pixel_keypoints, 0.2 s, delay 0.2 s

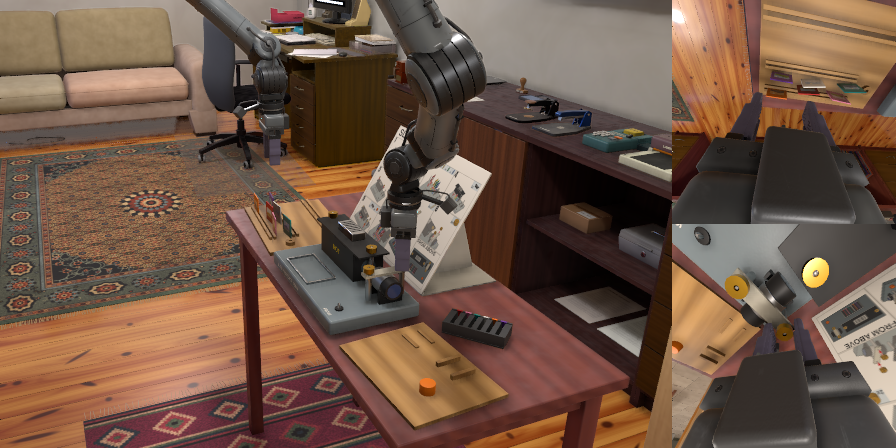R 136 75 1387, 0 92 39, 11 -39 91, 28. L -173 -181 1834, -1 92 39, 29 37 -88, 59. Base. Camera 718, 1 -92 -39

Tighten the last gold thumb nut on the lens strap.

R567471500574558504556547496 L434334500 B500500500
